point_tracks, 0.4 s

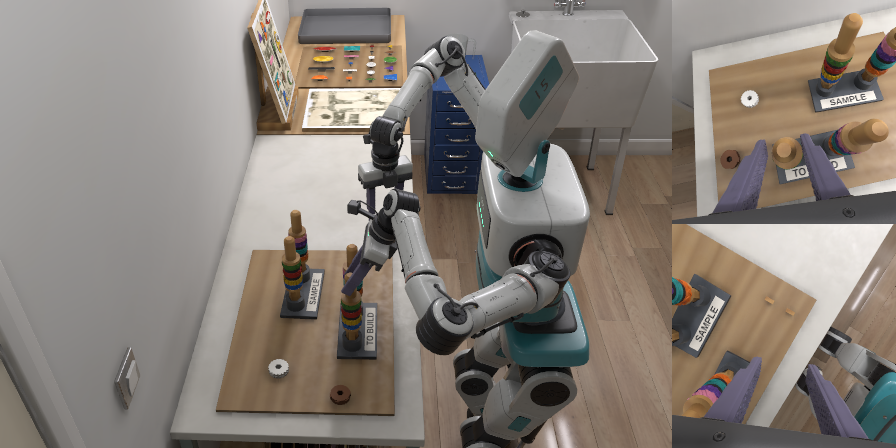R 128 -19 1788, 4 78 62, 95 -21 21, 59. L 31 135 1596, -41 68 61, 13 -62 77, 44. Base. Camera 1335, -4 -78 -62
0: (384.2, 177.9, 1.714)
1: (369.5, 218.9, 1.780)
2: (397.9, 212.5, 1.797)
10: (371.3, 247.1, 1.522)
11: (350.0, 271.4, 1.621)
12: (346.8, 290.2, 1.571)
base: (0.000, 0.000, 0.000)

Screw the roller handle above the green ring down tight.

0: (384.2, 177.9, 1.714)
1: (369.6, 218.9, 1.780)
2: (397.9, 212.5, 1.797)
10: (362.2, 246.6, 1.526)
11: (350.2, 274.0, 1.626)
12: (347.1, 292.8, 1.576)
